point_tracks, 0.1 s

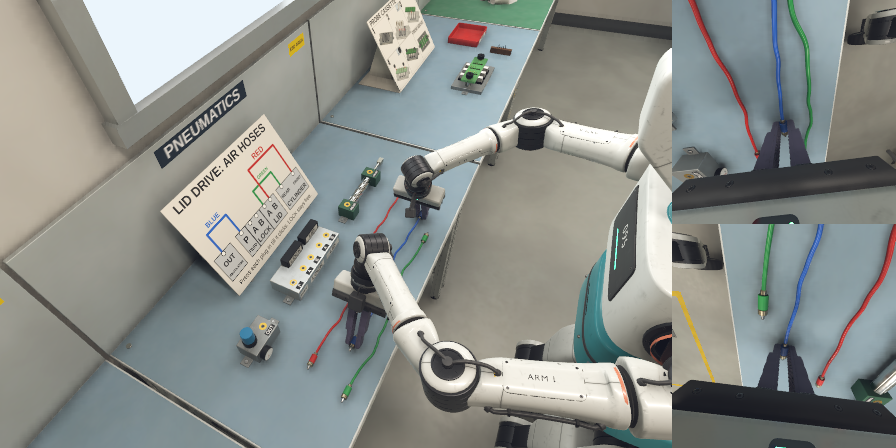R 253 -32 1229, 23 37 90, -88 -32 35, 14. L 44 273 977, -12 86 49, 88 32 -35, 14. Base. Camera 932, -7 -66 -75
0: (418.3, 195.0, 1.121)
1: (425.6, 214.1, 1.223)
2: (414.9, 210.6, 1.235)
10: (360.9, 299.4, 0.918)
11: (359.9, 341.6, 0.971)
12: (347.1, 335.7, 0.983)
base: (0.000, 0.000, 0.000)

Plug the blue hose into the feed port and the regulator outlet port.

0: (419.7, 187.7, 1.107)
1: (424.1, 208.5, 1.210)
2: (417.6, 206.4, 1.217)
10: (359.5, 296.2, 0.898)
11: (357.0, 336.7, 0.958)
12: (349.2, 333.1, 0.965)
